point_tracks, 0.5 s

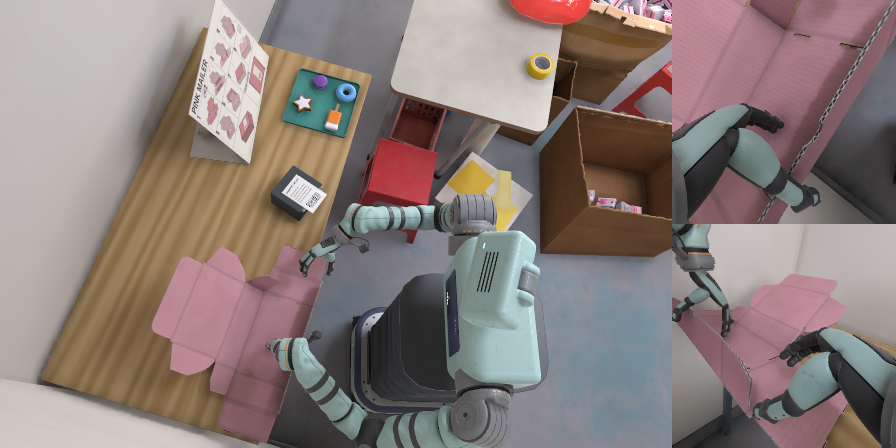R -55 140 1568, -20 86 48, -93 -1 -37, 60, tips 13 3 105, 18 75 105, 3 75 105. L -131 366 1507, 25 53 81, 82 34 -47, 81, tips 13 6 102, 18 -89 104, 4 -94 104. Base. Camera 2380, 8 -35 -93
0: (323.8, 236.4, 1.511)
1: (328.9, 271.1, 1.583)
2: (302.9, 271.7, 1.553)
3: (0.013, 0.003, 0.105)
4: (0.018, 0.075, 0.105)
5: (0.003, 0.075, 0.105)
10: (273.4, 339.2, 1.409)
11: (302.3, 362.7, 1.483)
12: (274.3, 346.4, 1.530)
13: (0.013, 0.006, 0.102)
14: (0.018, -0.089, 0.104)
15: (0.004, -0.094, 0.104)
base: (0.000, 0.000, 0.000)

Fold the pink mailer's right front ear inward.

0: (361.8, 247.7, 1.562)
1: (352.4, 280.2, 1.633)
2: (331.5, 277.3, 1.585)
5: (0.003, 0.076, 0.105)
10: (273.3, 340.1, 1.418)
11: (302.7, 363.6, 1.489)
12: (276.3, 348.1, 1.538)
13: (0.014, 0.006, 0.102)
14: (0.018, -0.090, 0.104)
15: (0.004, -0.082, 0.107)
